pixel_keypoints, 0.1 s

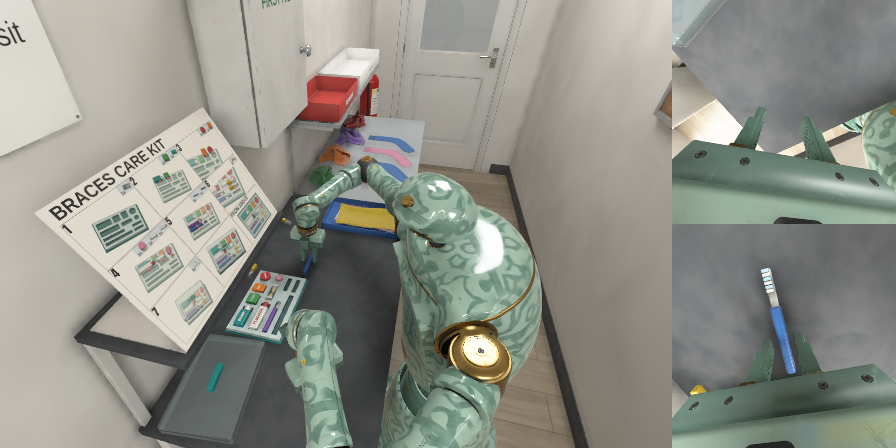R -95 119 1266, 1 80 60, 97 13 -19, 30. L -42 362 788, 1 79 62, 85 -34 41, 50. Base. Camera 887, 0 -80 -60

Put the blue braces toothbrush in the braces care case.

R471511503 L477698500 B500500500
